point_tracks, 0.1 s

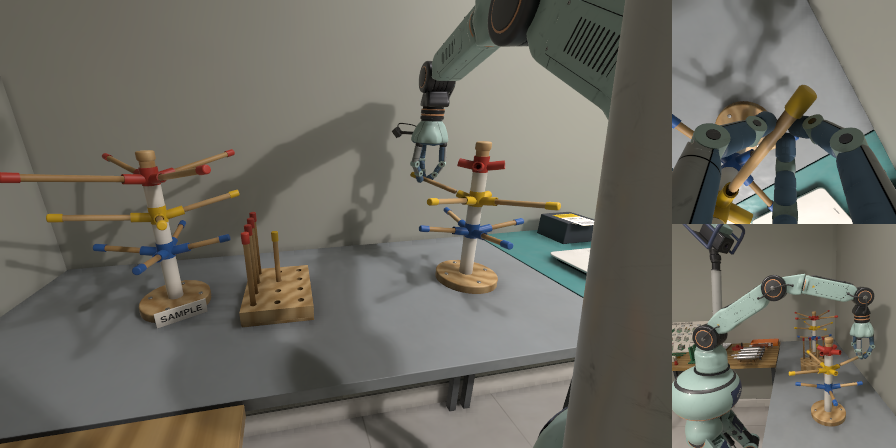R 249 -135 849, -2 92 38, 82 -21 53, 10, tips 0 -16 148, 9 7 148, -8 7 147. Base. Camera 401, -2 -95 -33
0: (429.2, 131.0, 0.804)
1: (419.9, 175.9, 0.842)
2: (426.9, 174.6, 0.857)
3: (0.000, -0.016, 0.148)
4: (0.009, 0.007, 0.148)
5: (-0.008, 0.007, 0.147)
base: (0.000, 0.000, 0.000)

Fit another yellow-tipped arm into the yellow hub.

0: (431.4, 131.8, 0.798)
1: (422.8, 176.7, 0.839)
2: (427.5, 175.8, 0.850)
3: (0.000, -0.007, 0.144)
4: (0.009, 0.003, 0.147)
5: (-0.007, 0.001, 0.145)
